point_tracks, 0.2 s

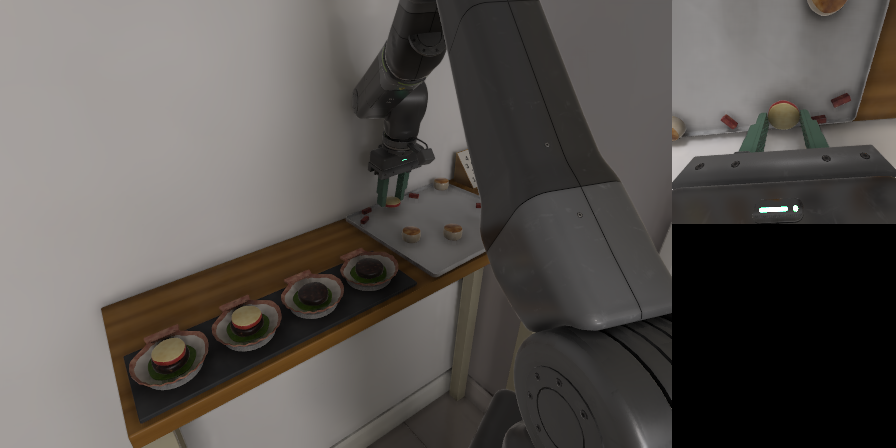R 122 -60 914, -4 79 61, -84 31 -45, 41. Base. Camera 443, -6 -87 -49
0: (396.8, 147.6, 0.841)
1: (400.3, 192.4, 0.928)
2: (379.0, 200.1, 0.900)
base: (0.000, 0.000, 0.000)

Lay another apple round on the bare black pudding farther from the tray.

0: (394.2, 135.7, 0.813)
1: (397.8, 183.1, 0.900)
2: (376.1, 190.6, 0.873)
